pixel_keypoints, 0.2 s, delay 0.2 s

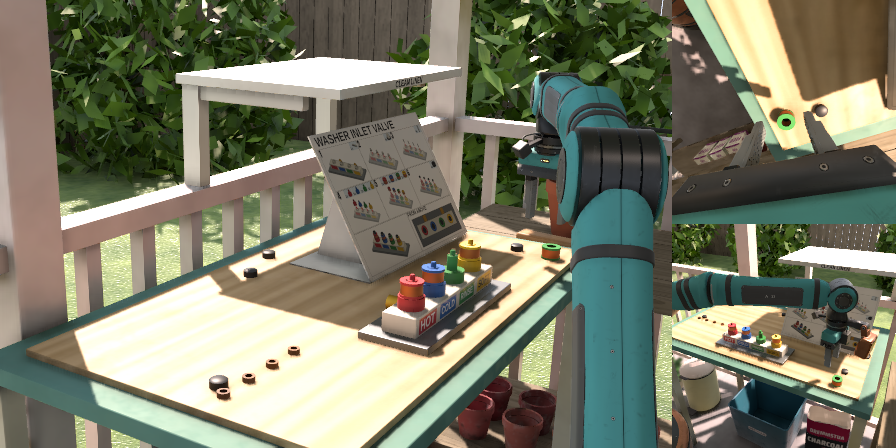R 396 -18 1602, -2 96 27, -77 -19 61, 54. Base. Camera 517, 2 -96 -27

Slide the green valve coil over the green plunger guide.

R720415520732512520698501520 B500500500
